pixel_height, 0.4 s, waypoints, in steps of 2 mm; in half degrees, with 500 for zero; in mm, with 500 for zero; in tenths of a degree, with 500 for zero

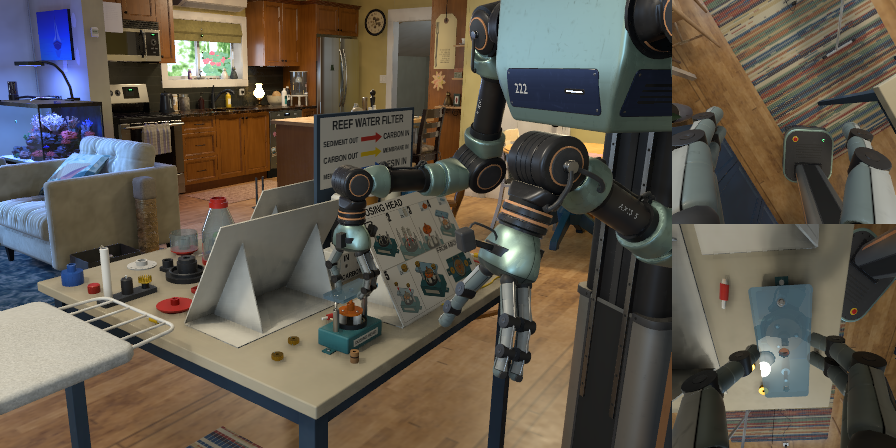R 36 462 1241, 0 100 0, 78 0 -62, 51, tips 0 -34 145, 12 34 147, -12 34 147. L 177 324 689, -33 94 -10, -31 0 95, 126, tips 0 75 145, 12 -74 147, -12 -74 147. Base. Camera 1386, 0 25 97, 100 -1 0

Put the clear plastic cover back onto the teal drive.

R350289460500500500485t500513497i500490498m500489498 L475338531 B500500500
